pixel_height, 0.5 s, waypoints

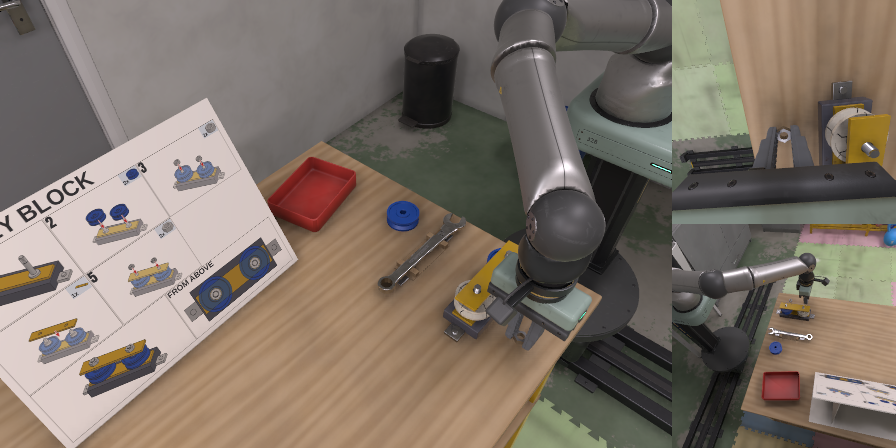R 221 633 376, 0 100 0, -70 0 71, 16. Camera 662, -5 72 69, 100 6 0

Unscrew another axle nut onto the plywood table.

R519341012499500500514
